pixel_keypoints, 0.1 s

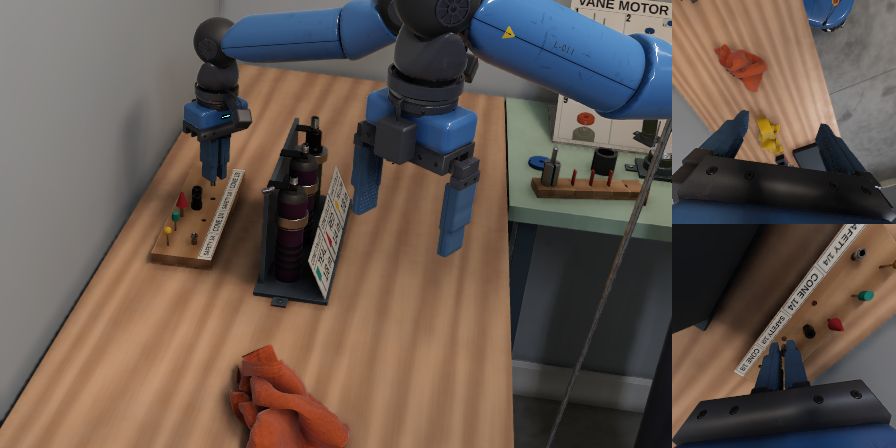R -200 -87 1748, -8 86 50, -73 29 -62, 10. L 68 -5 1028, -8 86 50, 75 38 -54, 94. Base. Camera 881, 8 -86 -50

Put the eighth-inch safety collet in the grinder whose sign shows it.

R380312498383410496374415499 L586308496 B500500500
